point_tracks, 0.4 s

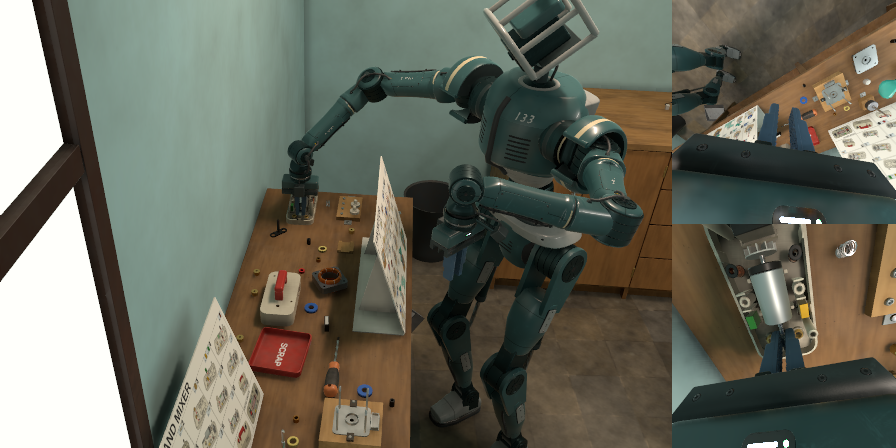R -112 -42 2263, -2 83 56, 100 6 -5, 7. L 240 97 1467, -2 82 57, -76 36 -55, 16. Base. Camera 1275, 2 -82 -56
0: (299.4, 177.0, 2.196)
1: (295.5, 209.4, 2.264)
2: (303.9, 209.9, 2.263)
10: (458.8, 222.1, 1.398)
11: (445.8, 273.7, 1.457)
12: (457.6, 266.8, 1.476)
base: (0.000, 0.000, 0.000)

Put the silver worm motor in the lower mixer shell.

0: (299.4, 178.6, 2.198)
1: (296.4, 210.9, 2.266)
2: (302.7, 211.3, 2.266)
10: (458.9, 222.0, 1.398)
11: (445.9, 273.5, 1.457)
12: (457.7, 266.6, 1.477)
